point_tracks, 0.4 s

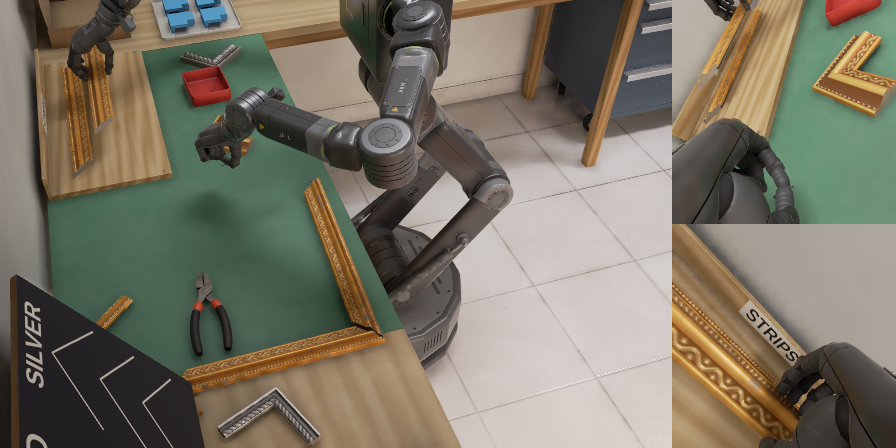R -581 -365 1850, -5 66 75, -91 27 -30, 40, tips 15 18 124, 21 73 125, 5 72 125, -13 67 122, -28 69 109. L -239 -127 1648, 0 72 69, 80 41 -44, 0, tips 18 -39 106, 19 -50 107, 7 -44 65, -10 -42 57, -21 -42 52. Base. Camera 1109, 0 -73 -69
0: (84.5, 29.5, 1.759)
1: (106.7, 68.9, 1.858)
2: (81.8, 74.3, 1.841)
3: (0.015, 0.018, 0.124)
4: (0.021, 0.073, 0.125)
5: (0.005, 0.072, 0.125)
6: (-0.013, 0.067, 0.122)
7: (-0.028, 0.069, 0.109)
10: (218.0, 118.4, 1.565)
11: (227.4, 165.9, 1.644)
12: (220.6, 162.3, 1.652)
13: (0.018, -0.039, 0.106)
14: (0.019, -0.050, 0.107)
15: (0.007, -0.044, 0.065)
16: (-0.010, -0.042, 0.057)
17: (-0.021, -0.042, 0.052)
base: (0.000, 0.000, 0.000)

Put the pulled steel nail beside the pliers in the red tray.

0: (87.5, 42.4, 1.782)
1: (106.1, 81.4, 1.879)
2: (87.7, 85.4, 1.866)
3: (0.018, 0.058, 0.110)
4: (0.019, 0.048, 0.117)
5: (0.005, 0.060, 0.121)
6: (-0.013, 0.064, 0.121)
7: (-0.028, 0.068, 0.109)
10: (218.3, 118.6, 1.565)
11: (227.7, 166.1, 1.643)
12: (220.7, 162.4, 1.652)
13: (0.018, -0.043, 0.104)
14: (0.020, -0.047, 0.105)
15: (0.007, -0.045, 0.065)
16: (-0.011, -0.042, 0.058)
